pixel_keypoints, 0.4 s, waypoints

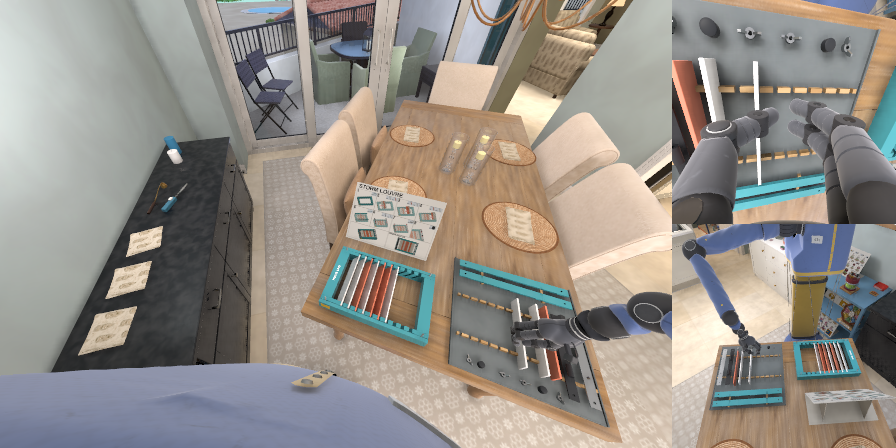R 652 405 793, -19 58 79, -91 -40 7, 12, tips 0 -18 177, 15 17 178, -15 16 178. Base. Camera 976, -1 -65 -76

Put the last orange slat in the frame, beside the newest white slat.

R756678477729693474719687479t500500500i500500500m500500500 B500500500
